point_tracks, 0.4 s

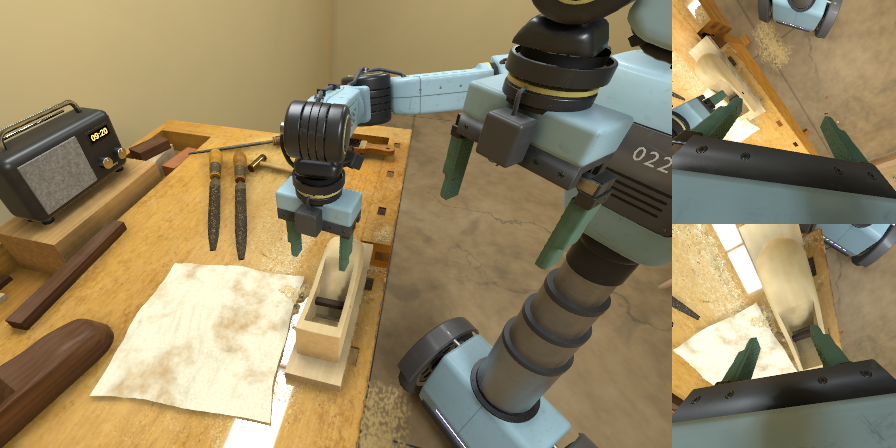R -26 48 549, -2 76 64, 93 26 -27, 71. L 160 -7 347, -2 76 65, 52 56 -64, 110. Camera 517, 2 -76 -65
0: (318.0, 191.3, 0.472)
1: (293.2, 245.7, 0.562)
2: (345.6, 261.7, 0.537)
10: (543.6, 96.7, 0.268)
11: (554.6, 256.5, 0.305)
12: (447.3, 184.0, 0.388)

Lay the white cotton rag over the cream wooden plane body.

0: (271.2, 202.3, 0.506)
1: (267.7, 250.4, 0.600)
2: (290.4, 269.0, 0.567)
10: (542.3, 96.3, 0.268)
11: (553.5, 256.2, 0.305)
12: (446.4, 183.7, 0.388)
